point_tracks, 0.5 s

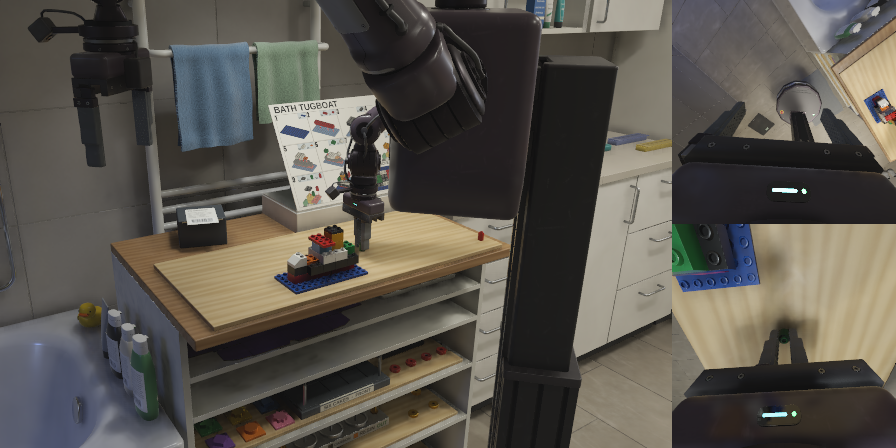R 65 48 1556, -1 94 35, -56 -30 77, 14. L -280 -102 821, -1 94 35, 21 -34 92, 110. Base. Camera 618, 1 -94 -35
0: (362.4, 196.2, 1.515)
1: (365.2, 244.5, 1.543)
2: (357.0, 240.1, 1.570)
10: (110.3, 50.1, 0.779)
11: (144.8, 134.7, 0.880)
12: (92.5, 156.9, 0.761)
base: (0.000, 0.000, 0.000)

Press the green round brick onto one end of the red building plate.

0: (359.3, 170.4, 1.479)
1: (360.4, 219.5, 1.513)
2: (355.5, 217.1, 1.529)
